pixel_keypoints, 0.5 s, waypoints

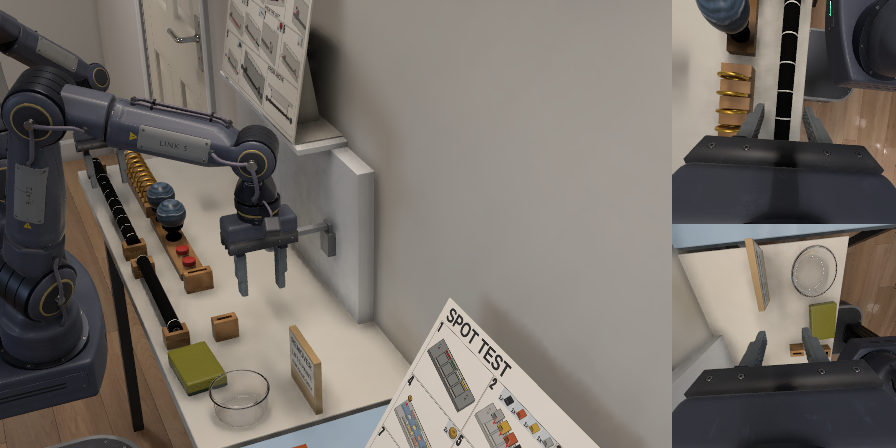R -117 93 1467, 1 88 47, -92 19 -34, 50. L -503 -97 2064, 18 98 8, -92 19 -34, 55. Base. Camera 954, -2 -88 -47

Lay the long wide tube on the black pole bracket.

R422486500 L266378502 B500500500
